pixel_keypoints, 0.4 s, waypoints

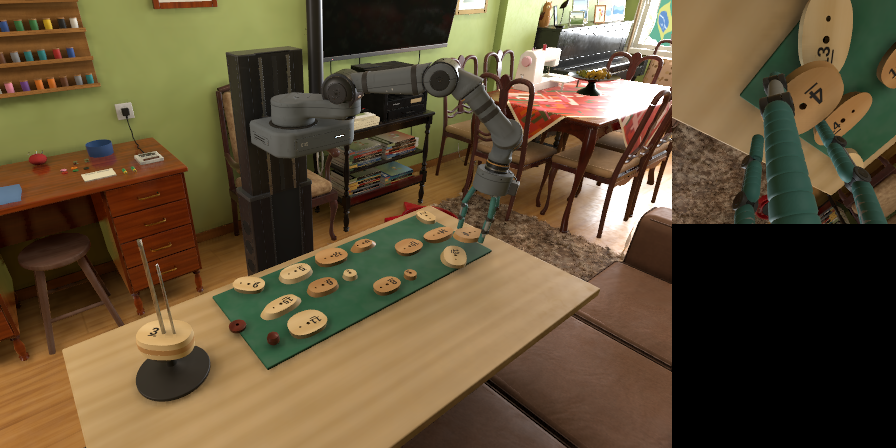R 424 21 1313, -13 87 47, -84 15 -52, 81. Base. Camera 1526, -1 -87 -49

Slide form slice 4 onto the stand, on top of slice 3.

R650455500648505498628513501 B500490500
